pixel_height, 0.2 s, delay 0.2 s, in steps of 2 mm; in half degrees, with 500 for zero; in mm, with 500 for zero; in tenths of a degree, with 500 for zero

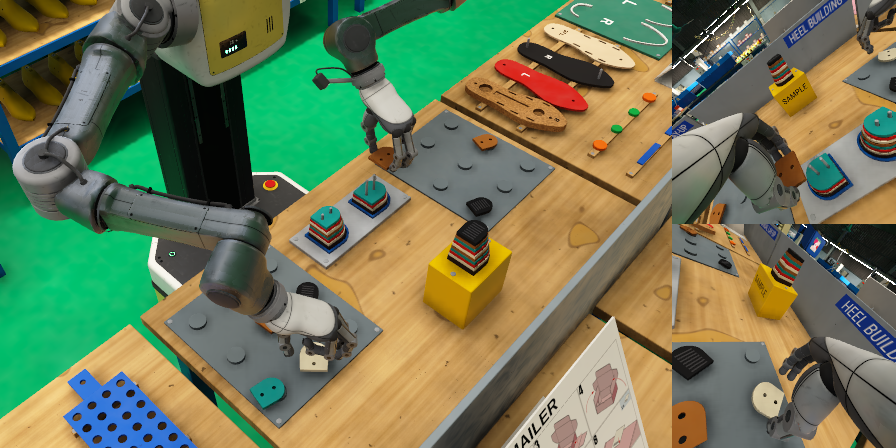R -35 983 628, 0 100 0, 100 0 -1, 63, tips 12 11 134, 26 90 136, 7 90 135, -11 44 71. L 96 924 1022, 0 100 0, -73 0 68, 44, tips 13 -19 134, 26 -78 135, 7 -79 135, -11 -46 60. Base. Camera 1837, 0 74 67, 100 0 0

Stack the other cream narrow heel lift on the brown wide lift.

R313350422500500500494t501504500i500498500m500497500r500500500 L373165454500500500485t500479496i499510498m499512497r500500500 B500500500
